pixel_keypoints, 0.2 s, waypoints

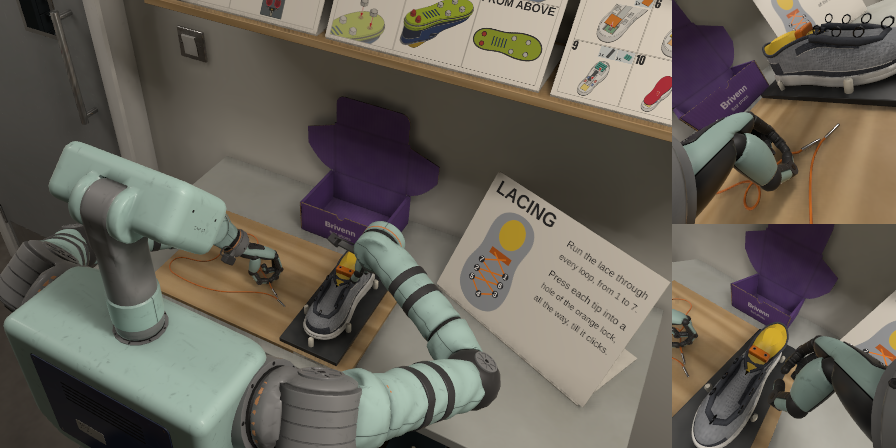R 43 108 1389, -40 66 63, 48 -43 76, 4, tips 15 28 91, 15 51 92, 6 37 63. L -153 136 1569, 15 90 42, -88 31 -36, 0, tips 15 -33 91, 16 -42 92, 6 -37 57. Base. Camera 1150, 0 -76 -65

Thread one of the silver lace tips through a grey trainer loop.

R546520499518580501522574498t500500500i500500500m500500500 L424511491432582492439577493t501487492i503513490m500500499 B500500500
